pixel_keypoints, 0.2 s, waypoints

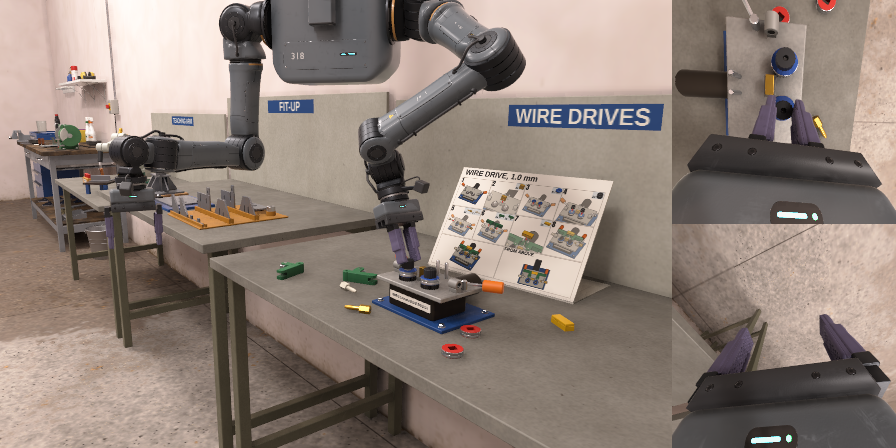R -468 40 1287, 1 98 17, -92 8 -40, 94. L 156 71 1194, 21 96 -18, -88 11 -46, 24. Base. Camera 442, -1 -98 -21

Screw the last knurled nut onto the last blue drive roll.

R297448500 L558469500559551497582545503 B500500500
